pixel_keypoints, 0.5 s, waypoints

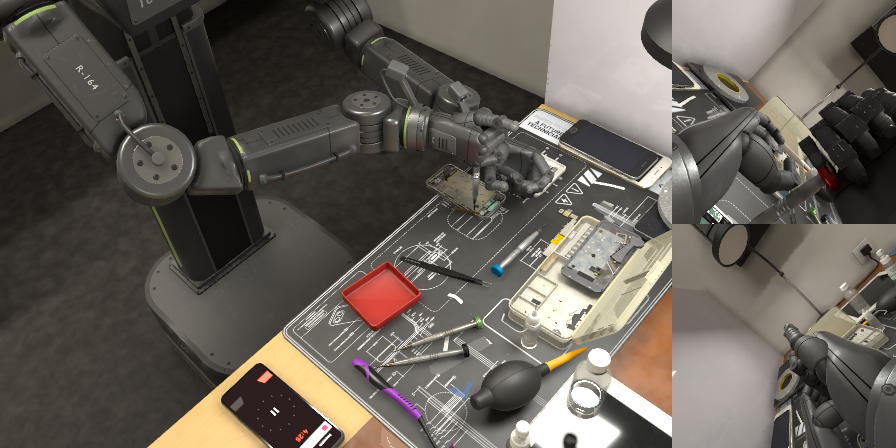R 239 -141 885, 93 -34 14, 34 69 -64, 0, tips 46 84 65, 19 39 48, 4 38 45, -11 35 39, -24 37 54. L 243 -42 902, -19 76 -63, -97 -7 21, 12, tips 15 -22 91, 15 -57 92, 6 -37 62, -8 -34 55, -18 -33 50. Base. Camera 763, -11 -65 -75

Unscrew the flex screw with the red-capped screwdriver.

R596383500675333500683346500i500502499m500502500r500501499l499501500 L691339521662417532681423529t500500500i500500500m500500499r500500500l500500500 B500500500
